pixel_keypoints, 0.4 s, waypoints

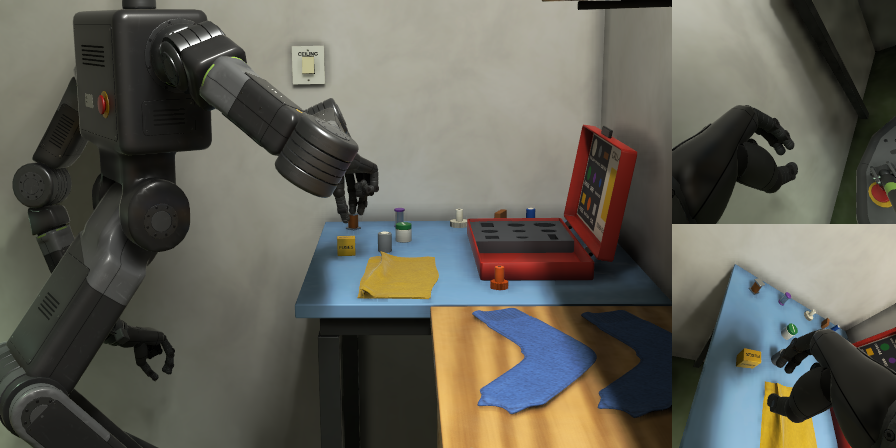R 29 -24 1811, 11 95 29, 42 -30 85, 36, tips 15 22 124, 24 72 125, 6 72 125, -10 41 66, -21 39 60. L -399 335 2149, 24 89 38, -73 42 -53, 16, tips 15 -31 124, 23 -62 125, 7 -63 125, -10 -40 66, -21 -39 59. Base. Camera 1274, -2 -98 -22

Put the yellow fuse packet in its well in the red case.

R507389499509486501520474498t500500500i500500500m500500500r500500499l501500499 L308651500317725499332711501t500500501i500500499m500499500r500500500l500500500 B537521582
